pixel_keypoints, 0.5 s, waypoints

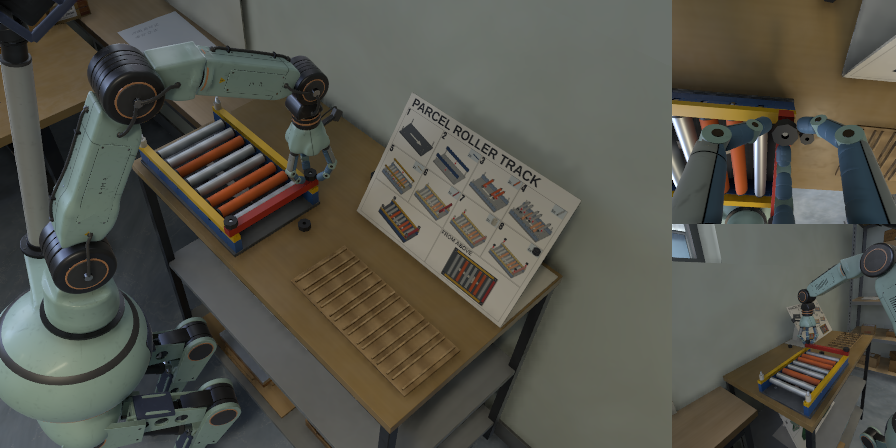R -60 -113 1453, 1 66 75, 28 72 -63, 32, tips 0 -24 146, 21 13 146, -20 11 144. Base. Camera 1108, 0 -66 -75

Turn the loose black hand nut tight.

R472363499460423489486425510t500497501i502501501m496503502 B500500500
